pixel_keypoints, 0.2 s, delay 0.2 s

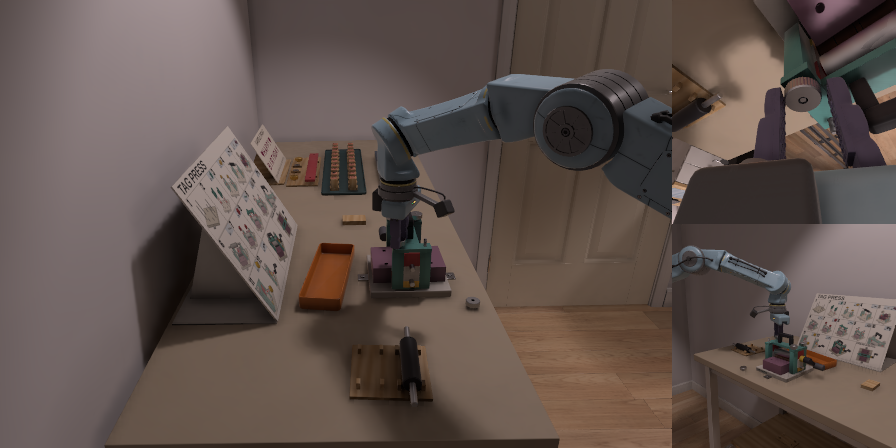R 111 31 921, 2 92 40, 43 -37 82, 30. Base. Camera 529, -3 -91 -41

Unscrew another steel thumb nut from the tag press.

R557430511542524527567519494 B500500500
